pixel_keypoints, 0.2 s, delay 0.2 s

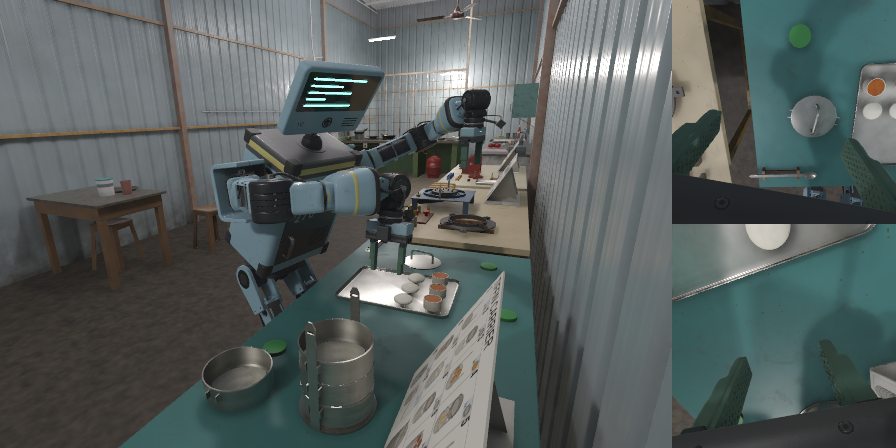R 132 113 959, -5 99 15, 86 12 -50, 62. L 471 -213 1286, 3 96 29, -65 24 -72, 110. Base. Camera 534, -3 -96 -28

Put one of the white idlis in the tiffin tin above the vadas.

R567506583550566575577573579 L636355500 B500500500
